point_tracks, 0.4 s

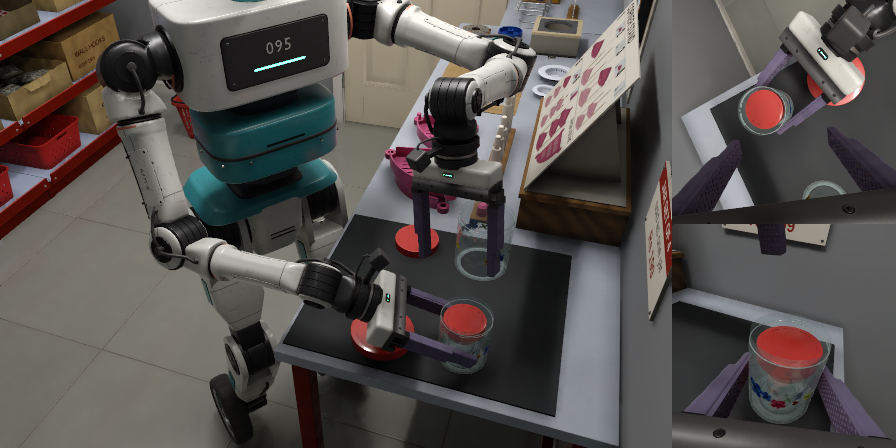R 214 188 989, 93 35 14, -12 62 -78, 81. L 196 54 965, 11 90 43, -77 -20 61, 112. Base. Camera 814, -4 -78 -62
0: (398.5, 312.7, 0.973)
1: (463.3, 314.4, 1.028)
2: (466.3, 361.2, 0.950)
10: (455.5, 188.2, 0.913)
11: (421.9, 247.6, 1.005)
12: (495.1, 267.0, 0.925)
base: (0.000, 0.000, 0.000)

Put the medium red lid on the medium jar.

0: (398.5, 313.4, 0.973)
1: (463.3, 315.4, 1.029)
2: (466.1, 361.7, 0.952)
10: (434.2, 147.0, 0.992)
11: (404.2, 219.8, 1.041)
12: (482.1, 213.4, 1.001)
